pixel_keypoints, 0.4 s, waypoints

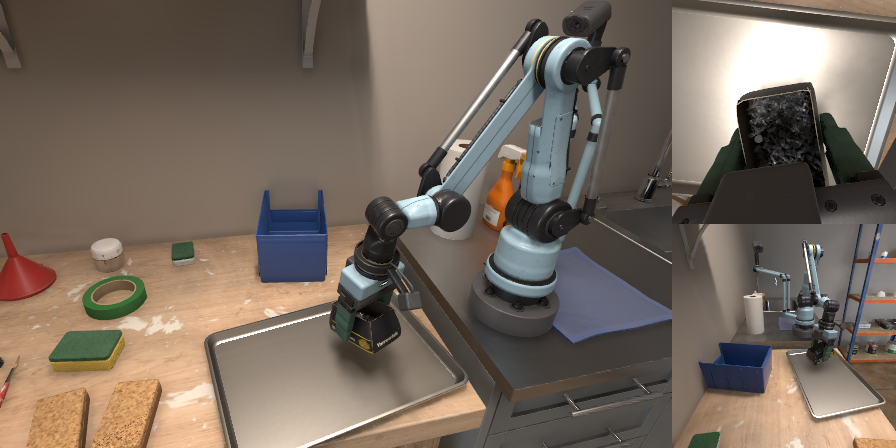R 43 165 689, -13 81 58, 76 -29 58, 71. Camera 545, 3 -88 -48

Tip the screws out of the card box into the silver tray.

R525576472496674475544658436
